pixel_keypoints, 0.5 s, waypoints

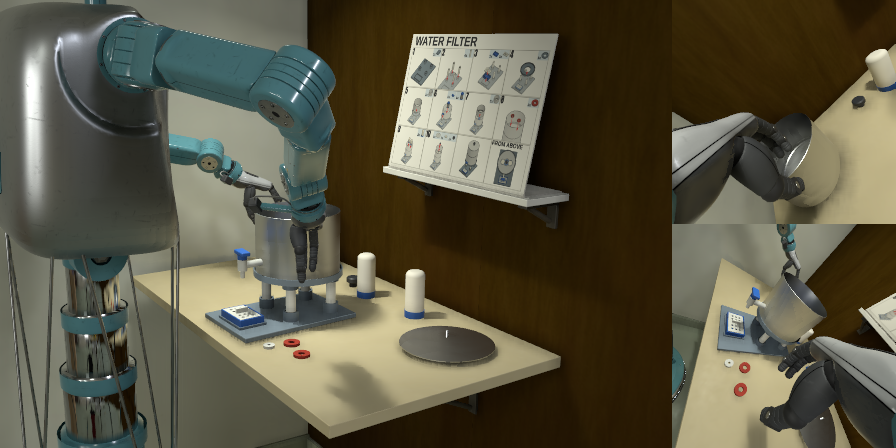R -58 86 1482, 0 97 23, 12 -23 97, 56, tips 15 11 124, 24 82 125, 6 82 125. L -187 -20 2084, 17 93 32, -85 30 -43, 40, tips 15 -19 124, 24 -74 125, 7 -74 125. Base. Camera 618, 1 -97 -23

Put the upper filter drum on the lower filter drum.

R468474500465576499471558502t500500500i499499500m500500500 L420425502417495501440484503t500499500i500500500m500501500 B500499500
